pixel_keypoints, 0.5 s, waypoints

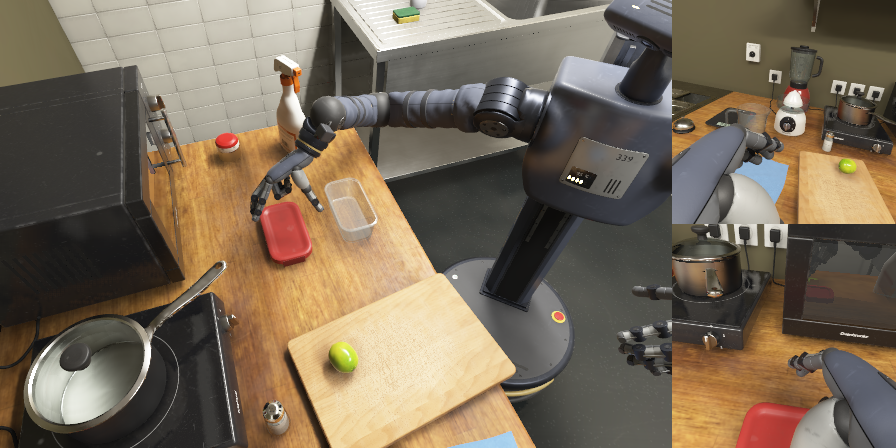R -102 -22 895, 8 95 30, -99 11 -9, 96, tips 7 -22 118, 22 116 120, 4 116 124, -10 43 56, -22 42 50. L 406 123 569, -67 17 73, 61 -43 66, 96, tips 15 12 123, 21 -106 124, 4 -106 125, -13 -107 122, -28 -104 102. Camera 782, -1 -64 -77

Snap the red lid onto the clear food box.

R434379536468453541417467536t500500500i500501500m500499500r500499500l501499500 L890632501
